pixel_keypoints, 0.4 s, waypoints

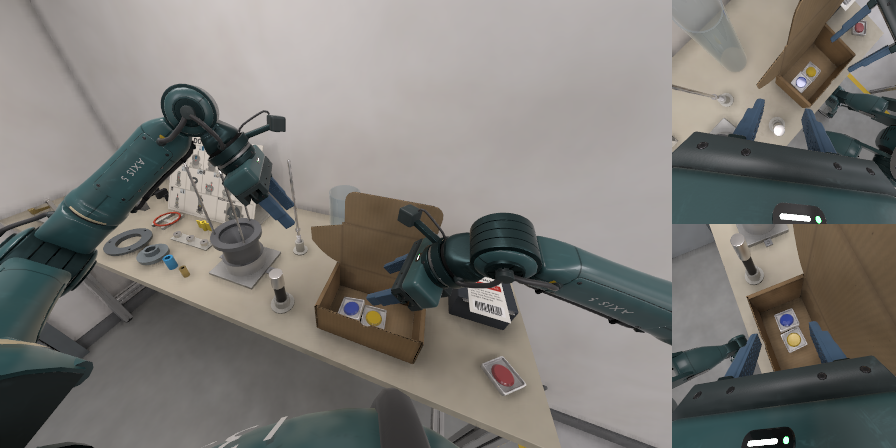R 89 109 417, -48 40 78, 53 -58 62, 68. L -95 -24 432, 50 64 59, 17 59 -79, 53. Base. Head 13 37. Camera 512, 0 -80 -60

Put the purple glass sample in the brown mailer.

R671527356587590399607541402 L404406499450496505450467495 B500500500 E499500
